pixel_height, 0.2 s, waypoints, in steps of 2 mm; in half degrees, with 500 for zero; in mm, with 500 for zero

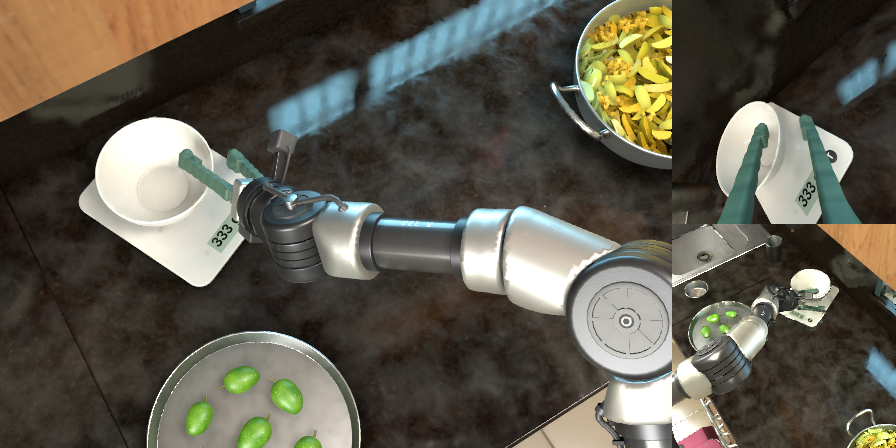R -158 975 480, -48 61 63, 87 44 23, 48. Camera 1948, 0 93 37, 100 0 0

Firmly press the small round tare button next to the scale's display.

R231158508511491489483
